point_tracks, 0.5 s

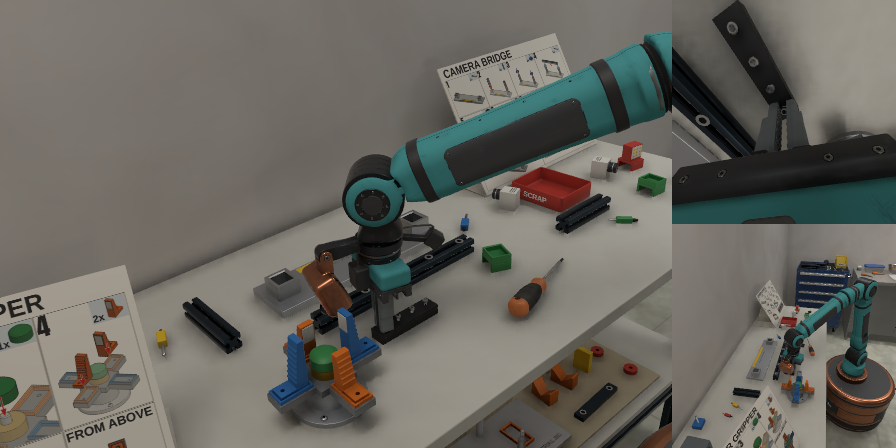R 74 150 957, 9 88 47, 37 41 -83, 8. Camera 620, -9 -88 -47
0: (378.3, 253.6, 0.901)
1: (378.9, 314.7, 0.969)
2: (386.7, 324.3, 0.946)

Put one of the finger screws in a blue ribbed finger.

0: (377.8, 246.7, 0.896)
1: (379.5, 310.0, 0.960)
2: (385.2, 316.8, 0.944)
